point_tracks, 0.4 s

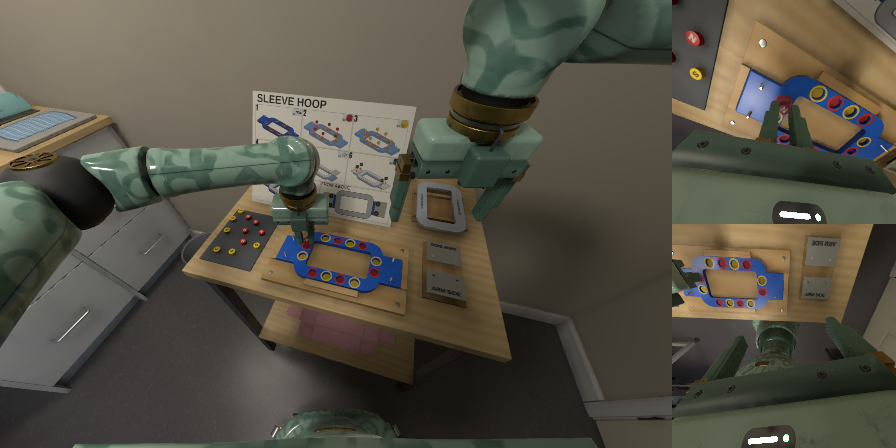R 144 -18 315, 0 66 75, 100 -1 1, 110. L -71 34 530, 0 66 75, 100 -1 1, 15. Base. Head -1 48. Camera 474, 0 -66 -75
0: (477.6, 126.0, 0.226)
1: (390.9, 210.5, 0.315)
2: (483.0, 209.9, 0.316)
10: (298.8, 199.6, 0.440)
11: (312.2, 237.1, 0.530)
12: (297.5, 237.2, 0.529)
base: (0.000, 0.000, 0.000)
head: (-0.009, 0.846)

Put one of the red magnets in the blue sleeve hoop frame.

0: (477.5, 126.0, 0.225)
1: (390.8, 210.5, 0.315)
2: (483.0, 209.9, 0.316)
10: (299.4, 205.9, 0.452)
11: (311.4, 241.4, 0.543)
12: (299.0, 241.5, 0.542)
